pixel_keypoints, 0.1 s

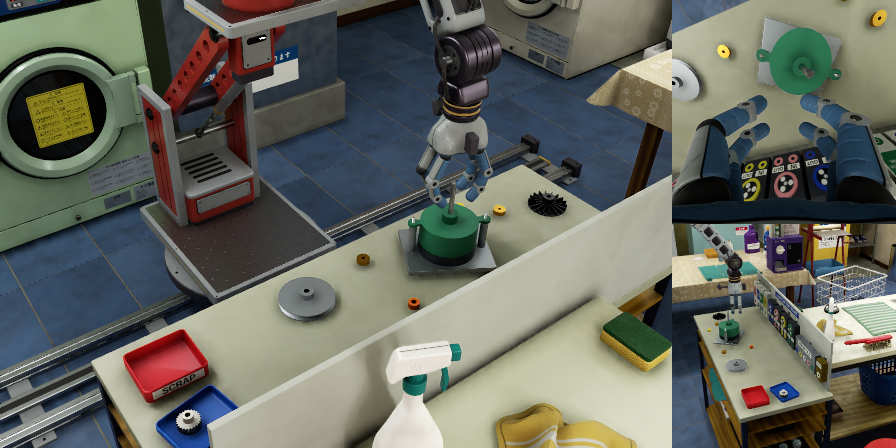R 199 -57 1262, 0 79 61, 94 -21 27, 36, tips 19 -26 147, 18 26 147, -18 26 147, -18 -26 147. Base. Camera 911, 0 -79 -61

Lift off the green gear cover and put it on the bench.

R628339516607433517633425515t500500500i500500500m500500500r500500500 B500500500
